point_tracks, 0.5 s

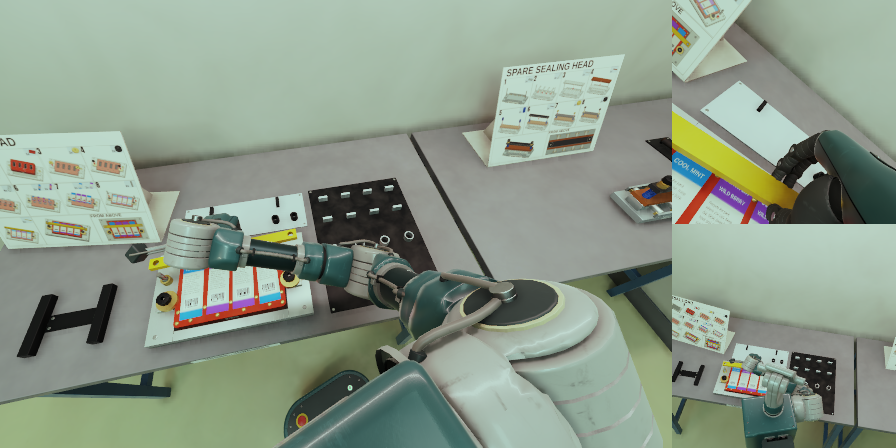R -269 56 642, 0 55 84, -22 -81 54, 20, tips 14 29 124, 24 64 125, 7 64 125, -10 43 56, -22 42 51. Base. Head -30 56. Camera 1542, 0 -56 -83
0: (203.4, 218.3, 0.542)
1: (223.9, 253.5, 0.631)
2: (223.9, 239.2, 0.653)
3: (0.014, 0.029, 0.124)
4: (0.024, 0.064, 0.125)
5: (0.007, 0.064, 0.125)
6: (-0.010, 0.043, 0.056)
7: (-0.022, 0.042, 0.051)
base: (0.000, 0.000, 0.000)
head: (-0.521, 0.979)

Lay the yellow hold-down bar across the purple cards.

0: (201.6, 228.4, 0.533)
1: (222.7, 259.9, 0.626)
2: (222.8, 250.5, 0.640)
3: (0.017, 0.053, 0.116)
4: (0.022, 0.052, 0.121)
5: (0.006, 0.054, 0.120)
6: (-0.011, 0.043, 0.055)
7: (-0.021, 0.042, 0.051)
head: (-0.518, 0.977)
